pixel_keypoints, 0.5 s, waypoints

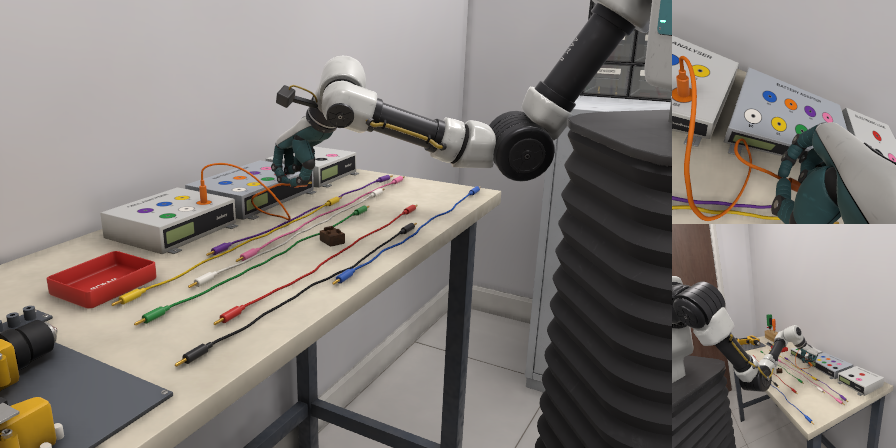R -81 -66 1214, -8 97 23, -63 -22 74, 0, tips 17 38 106, 21 53 109, 7 45 63, -10 43 56, -22 42 51. Base. Camera 390, -1 -94 -33

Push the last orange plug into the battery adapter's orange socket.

R452387472473478496467474496t501504498i499495497m500500501r500499501l500499501 B500500500
